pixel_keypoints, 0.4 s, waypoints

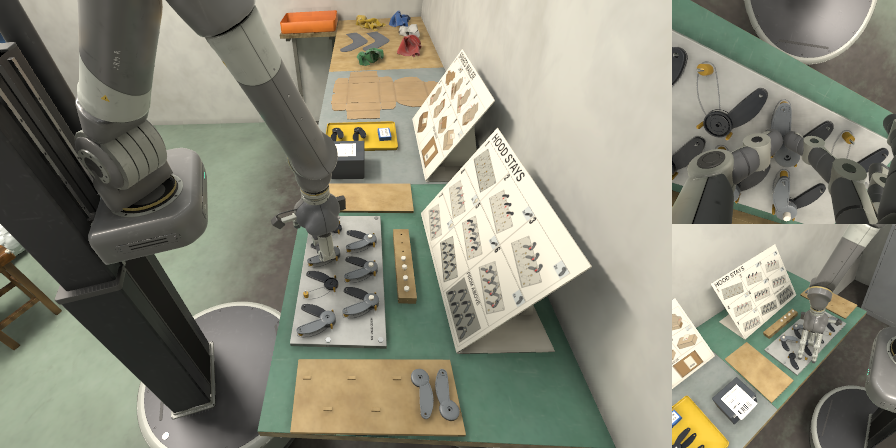R -35 65 863, 4 70 71, -35 -65 67, 0, tips 0 -14 176, 30 110 167, 0 10 178, -30 111 168. Base. Camera 1485, -6 -73 -68

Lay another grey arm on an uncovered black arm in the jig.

R481485500486544497483532503t500497500i500513491m500505500r500514489 B500500500
